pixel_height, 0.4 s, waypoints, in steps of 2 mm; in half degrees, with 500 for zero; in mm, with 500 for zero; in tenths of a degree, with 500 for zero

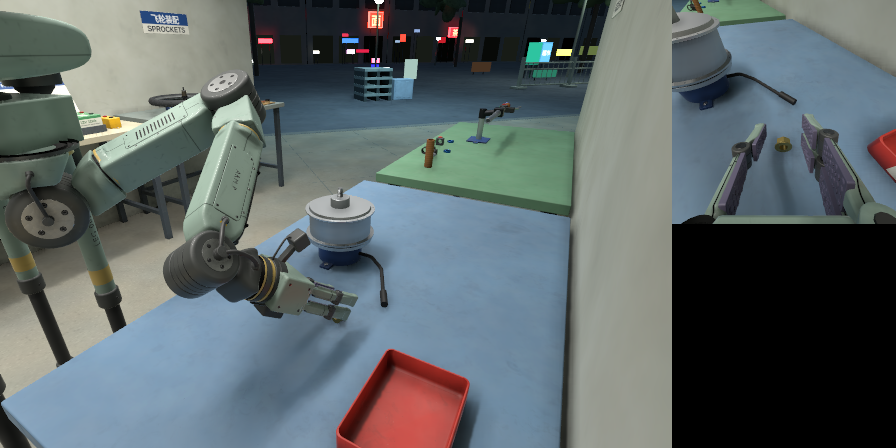R -4 379 509, 66 57 50, 60 0 -80, 44. Base. Camera 1234, 0 43 90, 100 0 0

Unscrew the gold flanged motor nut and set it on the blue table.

R336294428469500541500
